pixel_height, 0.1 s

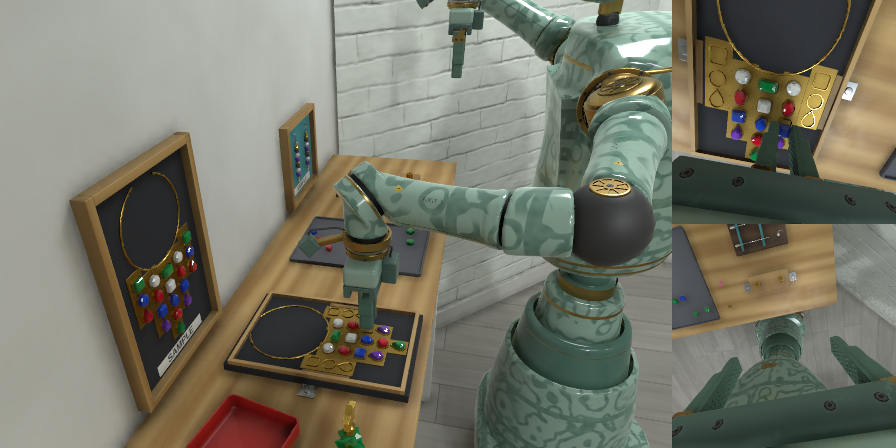R 260 257 1151, 0 100 0, 25 0 97, 110. L 31 515 620, 1 100 -1, 25 1 97, 14. Base. Camera 558, -2 49 87, 100 4 0

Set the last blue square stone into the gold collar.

R457065300 L367320034500499500493 B500500500
